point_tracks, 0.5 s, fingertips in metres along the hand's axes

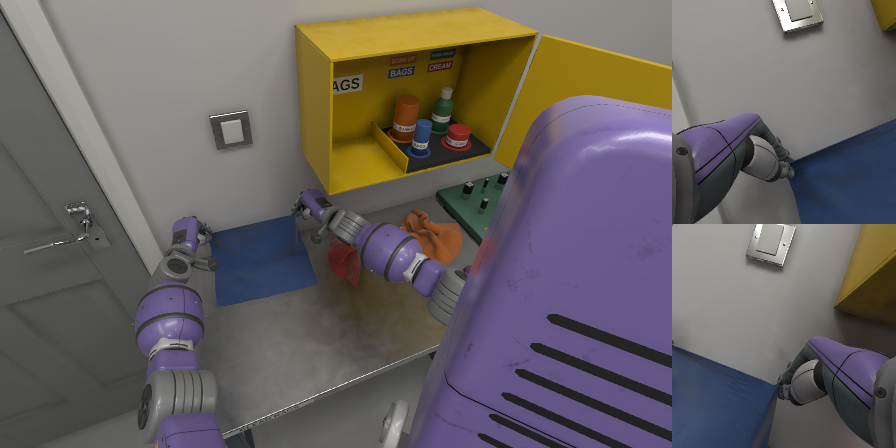R -111 -32 1000, -54 27 79, -30 -95 12, 0, tips 12 46 123, 21 48 125, 3 52 127, -12 47 122. L -343 26 947, 9 9 99, 29 95 -11, 0, tips 16 -39 126, 22 -53 127, 3 -49 126, -13 -47 122. Base. Camera 824, 2 -71 -70
0: (316.9, 197.7, 0.905)
1: (296.4, 215.0, 0.999)
2: (294.4, 208.3, 1.001)
3 thumb: (0.012, 0.046, 0.123)
4 index: (0.021, 0.048, 0.125)
5 middle: (0.003, 0.052, 0.127)
6 ring: (-0.012, 0.047, 0.122)
10: (182.4, 229.3, 0.828)
11: (206.6, 236.2, 0.945)
12: (204.7, 229.1, 0.948)
13 thumb: (0.016, -0.039, 0.126)
14 index: (0.022, -0.053, 0.127)
15 middle: (0.003, -0.049, 0.126)
16 ring: (-0.013, -0.047, 0.122)
base: (0.000, 0.000, 0.000)

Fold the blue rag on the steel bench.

0: (319.4, 206.2, 0.902)
1: (298.7, 222.8, 0.997)
2: (296.7, 216.1, 0.999)
3 thumb: (0.021, 0.082, 0.101)
4 index: (0.018, 0.025, 0.112)
5 middle: (0.005, 0.037, 0.119)
10: (184.3, 238.5, 0.827)
11: (208.3, 244.8, 0.944)
12: (206.4, 237.6, 0.947)
13 thumb: (0.021, -0.084, 0.100)
14 index: (0.019, -0.026, 0.112)
15 middle: (0.006, -0.037, 0.118)
16 ring: (-0.013, -0.048, 0.122)
